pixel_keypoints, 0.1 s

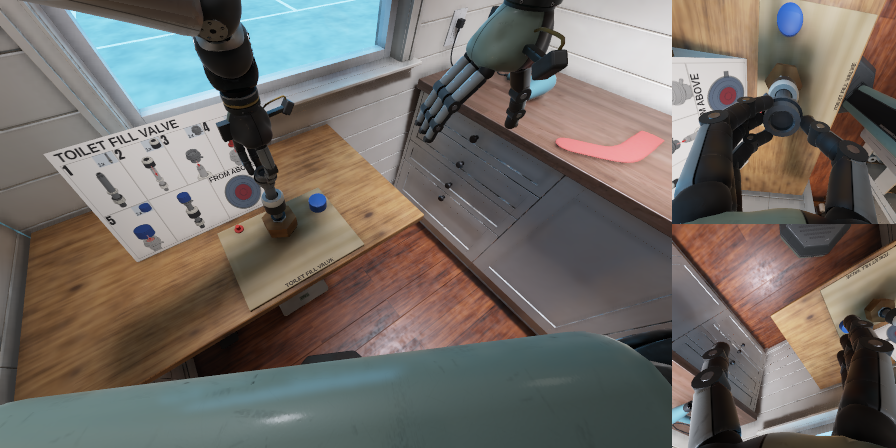R 220 -167 391, 0 57 82, -99 9 -6, 126, tips 0 -75 145, 23 74 147, 0 74 147, -23 74 147. L -160 -119 529, -1 56 83, 59 67 -45, 41, tips 0 28 145, 23 -21 145, 0 -31 147, -23 -20 145. Camera 1436, 0 -57 -82

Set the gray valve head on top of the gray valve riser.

R677212500 L412343502436430501418406501t500505500i500494500m500495500r500493500
